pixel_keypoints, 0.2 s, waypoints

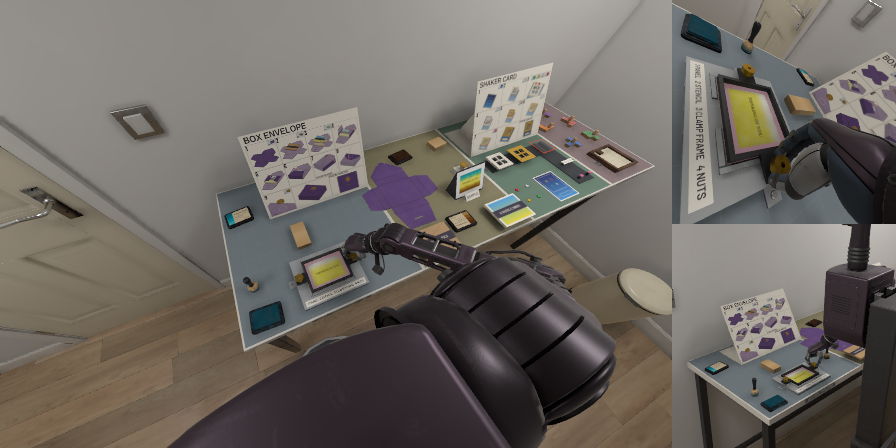R 57 106 730, 1 55 84, -89 -38 25, 18, tips 12 25 104, 20 55 105, 4 56 105, -8 34 49, -18 33 44. Base. Head -29 57. Camera 711, 0 -54 -84

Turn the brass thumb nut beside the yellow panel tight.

R519520499518552498516542503t500499500i500501500m500501500r500500500l500500500 B500500500 E499498
